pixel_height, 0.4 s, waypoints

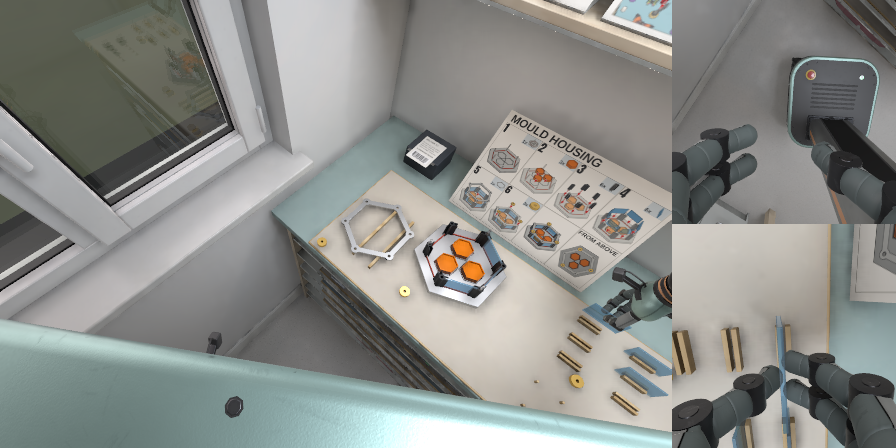R 626 730 197, 0 100 1, 70 -1 71, 0, tips 0 -9 145, 12 7 146, -12 7 146. L -226 719 48, 0 100 0, 99 0 -15, 38, tips 0 28 146, 12 -27 147, -12 -27 147. Base. Camera 826, 0 86 52, 100 0 0

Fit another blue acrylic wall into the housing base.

R606289160501492500500t500513494i500489495m500490495 L222388107t500500500i500500500m500500500 B500500500
